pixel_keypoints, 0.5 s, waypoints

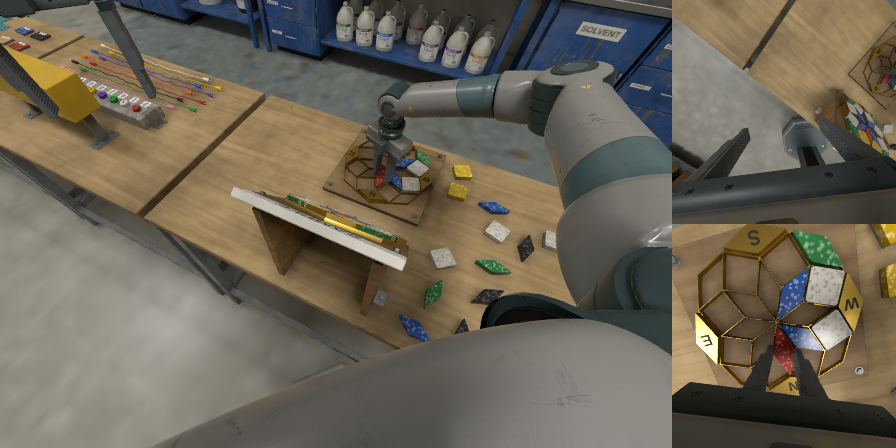R 145 -154 915, 0 54 84, 65 64 -41, 36. L -358 -193 439, 0 54 84, 94 -29 19, 128. Base. Head -20 57. Camera 735, 0 -54 -84

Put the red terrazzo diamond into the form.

R549384505536418508552437501 L195169499 B500500500 E500500
